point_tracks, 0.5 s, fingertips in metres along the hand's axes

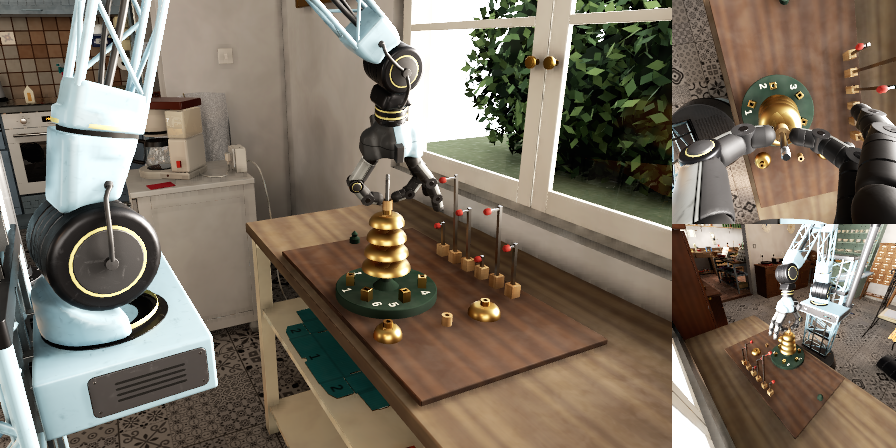R 105 -46 1046, 3 82 57, 98 -14 15, 16, tips 0 -23 156, 30 96 175, 0 17 158, -30 95 176. Base. Camera 529, -2 -94 -33
0: (388.9, 146.6, 0.978)
1: (378.5, 201.5, 1.044)
2: (395.5, 199.1, 1.049)
3 thumb: (0.000, -0.023, 0.156)
4 index: (0.030, 0.096, 0.175)
5 middle: (0.000, 0.017, 0.158)
6 ring: (-0.030, 0.095, 0.176)
base: (0.000, 0.000, 0.000)

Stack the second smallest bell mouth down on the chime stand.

0: (388.9, 146.4, 0.978)
1: (375.4, 201.6, 1.043)
2: (398.6, 198.5, 1.050)
3 thumb: (0.000, -0.026, 0.158)
4 index: (0.030, 0.124, 0.158)
5 middle: (0.000, 0.024, 0.160)
6 ring: (-0.030, 0.122, 0.159)
